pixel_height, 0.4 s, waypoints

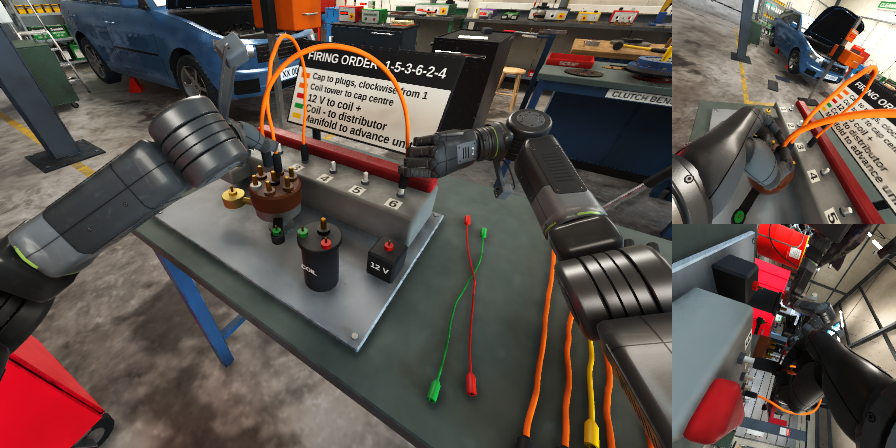R 128 273 504, -79 33 51, -58 -12 -81, 0, tips 18 36 106, 19 53 108, 7 45 62, -11 44 56, -22 42 51. L -123 215 477, 50 53 69, 81 0 -58, 0, tips 18 -36 106, 19 -54 108, 6 -46 62, -10 -43 56, -22 -42 51. Base. Head 0 30. Camera 443, 0 65 76, 100 0 0

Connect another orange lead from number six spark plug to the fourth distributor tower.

R398173150t502516491i504484489m500500500r500499500l501500500 L266143229t501487493i503513492m500500499r500500500l500500500 B500500500 E499501
